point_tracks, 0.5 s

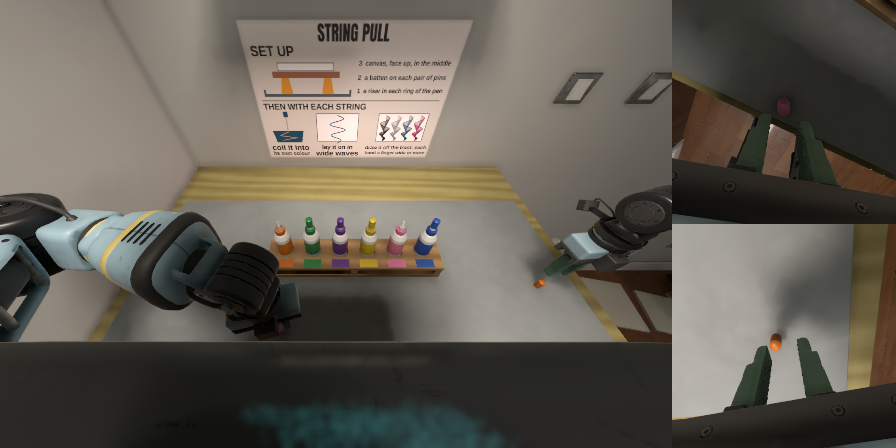R 522 108 525, -1 64 77, 100 -7 7, 28. L -119 202 450, 0 64 77, 97 -19 16, 28. Base. Head 0 50. Camera 1407, 0 -64 -77
0: (606.1, 239.5, 0.432)
1: (548.2, 270.0, 0.523)
2: (567.2, 268.3, 0.526)
10: (260.9, 301.6, 0.357)
11: (287.9, 320.3, 0.454)
12: (263.8, 326.7, 0.446)
base: (0.000, 0.000, 0.000)
head: (0.001, 0.879)

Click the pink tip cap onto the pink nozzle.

0: (606.0, 239.5, 0.432)
1: (548.2, 270.0, 0.523)
2: (567.1, 268.3, 0.526)
10: (263.1, 305.2, 0.379)
11: (288.4, 322.4, 0.475)
12: (265.4, 328.5, 0.467)
